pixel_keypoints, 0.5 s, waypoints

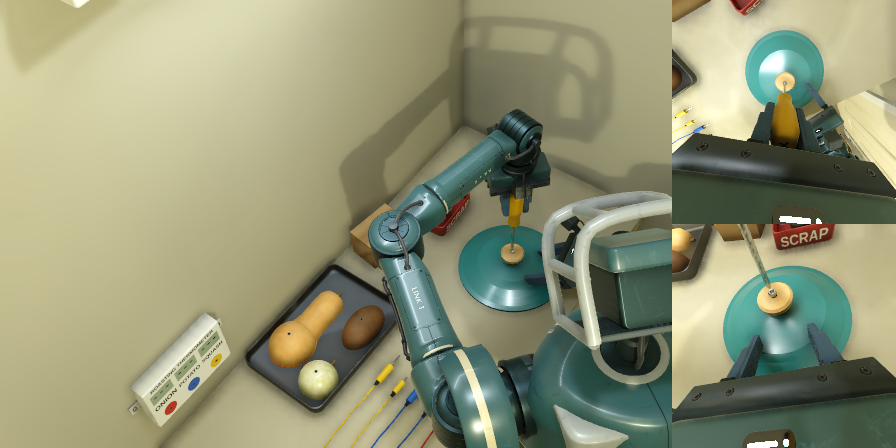R 413 85 1805, -58 17 80, 48 -72 50, 64. L 343 -33 1690, 12 61 78, 98 -19 0, 27. Base. Camera 1552, -11 -61 -78

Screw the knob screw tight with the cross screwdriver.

R746551502692586502707541502 L680411500679467503677479497
